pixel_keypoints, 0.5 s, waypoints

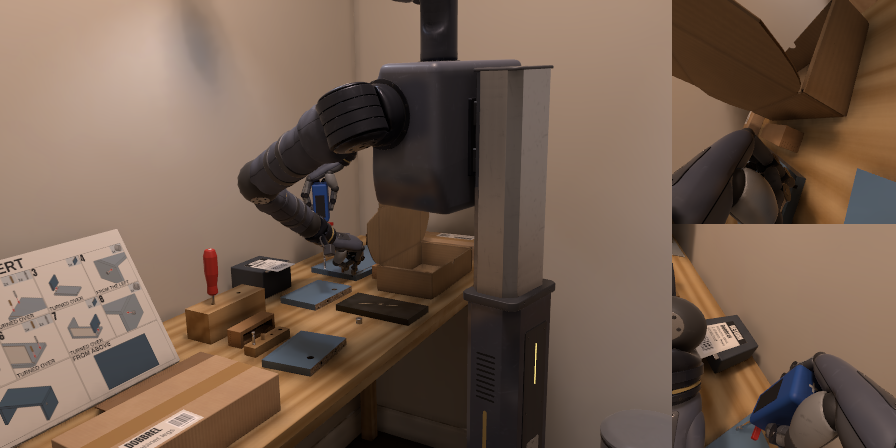R -42 -50 1825, 2 98 20, -99 0 12, 35, tips 15 20 124, 23 70 125, 5 71 125, -10 43 56, -22 41 51. L 47 129 1797, 10 80 60, -92 31 -25, 0, tips 21 -44 80, 17 -47 124, 6 -44 74, -10 -41 66, -22 -39 60. Base. Camera 569, -4 -97 -23

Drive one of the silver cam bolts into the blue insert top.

R483414502492477502477477502t507542484i498480494m500481492r500500500l500500500 L512519501513572501519568501t500500500i500498501m500500500r500500500l500500500 B500500500
